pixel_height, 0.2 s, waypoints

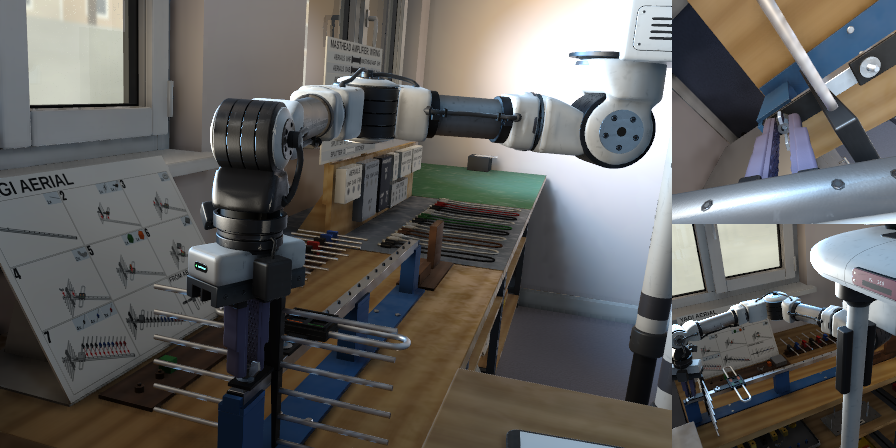R -74 278 620, 0 100 1, 68 0 74, 12. Base. Camera 410, 1 21 98, 100 -6 0

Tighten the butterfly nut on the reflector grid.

R246360132500560500488 B500500500
